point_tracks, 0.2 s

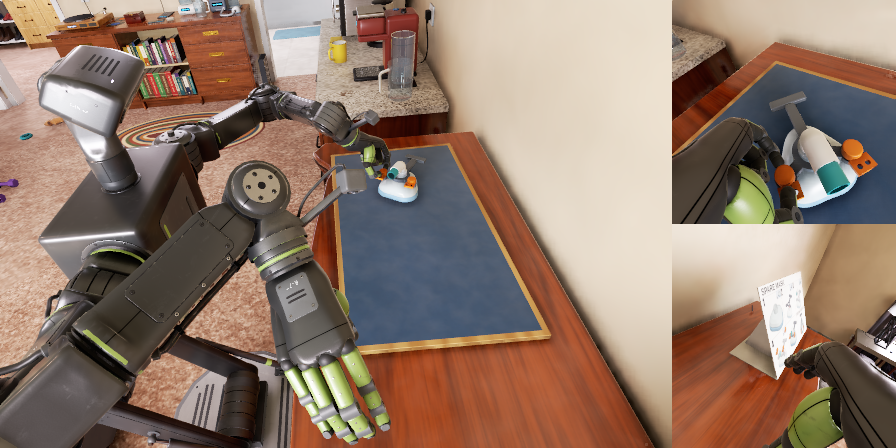R 28 161 423, 43 75 49, 17 47 -87, 96, tips 15 -12 123, 21 106 124, 4 106 125, -13 107 122, -28 104 102. L 125 -131 1037, 37 86 35, -55 51 -67, 12, tips 17 -28 107, 17 -65 108, 6 -44 66, -10 -42 59, -22 -40 53. Base. Camera 1619, -9 -75 -66
0: (309.6, 298.6, 0.364)
1: (350.1, 333.1, 0.474)
2: (374.6, 419.5, 0.373)
3: (0.015, -0.012, 0.123)
4: (0.021, 0.106, 0.124)
5: (0.004, 0.106, 0.125)
6: (-0.013, 0.107, 0.122)
7: (-0.028, 0.104, 0.102)
10: (366.5, 131.3, 0.995)
11: (379.1, 176.3, 1.026)
12: (384.6, 171.2, 1.047)
13: (0.017, -0.028, 0.107)
14: (0.017, -0.065, 0.108)
15: (0.006, -0.044, 0.066)
16: (-0.010, -0.042, 0.059)
17: (-0.022, -0.040, 0.053)
base: (0.000, 0.000, 0.000)

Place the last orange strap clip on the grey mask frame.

0: (309.6, 298.9, 0.364)
1: (350.2, 333.2, 0.474)
2: (374.7, 419.7, 0.373)
10: (366.9, 129.7, 0.991)
11: (378.9, 175.4, 1.021)
12: (385.6, 169.1, 1.047)
13: (0.017, -0.020, 0.108)
14: (0.017, -0.072, 0.108)
15: (0.006, -0.044, 0.067)
16: (-0.010, -0.042, 0.060)
17: (-0.022, -0.040, 0.054)
